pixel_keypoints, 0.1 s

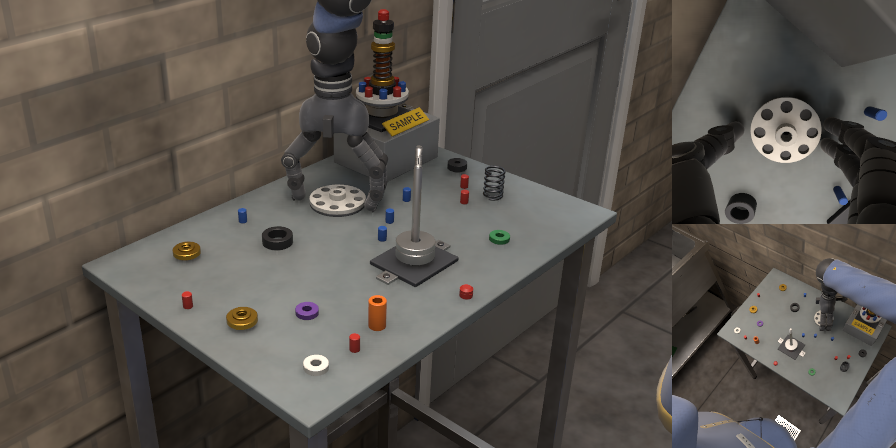R 0 -53 1428, 2 87 50, 98 9 -19, 104, tips 0 -64 176, 15 62 178, -15 62 178. Camera 686, -1 -87 -50

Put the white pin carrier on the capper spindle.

R497354501465448501534456501t500498500i500494500m500494500
